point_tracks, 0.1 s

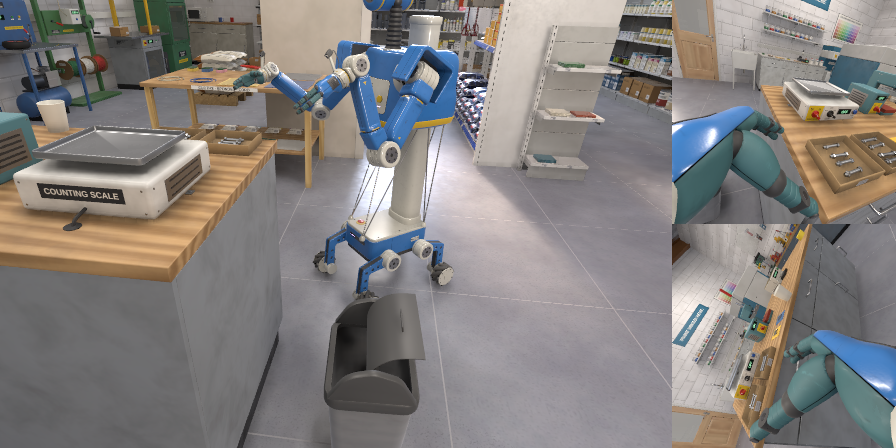R -374 -616 1724, 21 36 -91, -91 41 -5, 96, tips 15 -12 123, 21 106 124, 4 106 125. L -111 -391 1314, -80 47 37, 12 -48 87, 96, tips 15 12 123, 21 -105 124, 4 -106 126. Base. Camera 1314, 2 -88 -48
0: (246.7, 77.4, 1.833)
1: (259.6, 73.1, 1.727)
2: (234.6, 83.9, 1.721)
3: (0.015, -0.012, 0.123)
4: (0.021, 0.106, 0.124)
5: (0.004, 0.106, 0.125)
10: (330.1, 80.3, 1.270)
11: (304.2, 99.0, 1.365)
12: (297.1, 106.7, 1.264)
13: (0.015, 0.012, 0.123)
14: (0.021, -0.105, 0.124)
15: (0.004, -0.106, 0.126)
base: (0.000, 0.000, 0.000)

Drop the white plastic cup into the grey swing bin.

0: (246.8, 77.2, 1.832)
1: (259.8, 73.0, 1.726)
2: (234.7, 83.7, 1.720)
10: (330.5, 80.5, 1.269)
11: (304.5, 99.0, 1.364)
12: (297.4, 106.8, 1.263)
base: (-0.016, -0.043, -0.031)
